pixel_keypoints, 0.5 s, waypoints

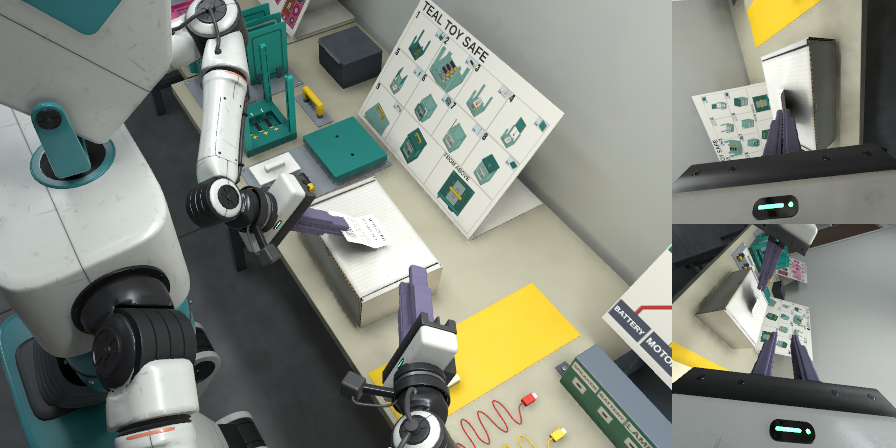R 110 85 904, 4 -63 77, 33 -72 -61, 26. L 4 3 1069, 68 13 73, -58 70 41, 0. Base. Camera 1770, 1 -62 -78

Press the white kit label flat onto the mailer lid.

R580684500 L479448484524473486533456484 B500500500
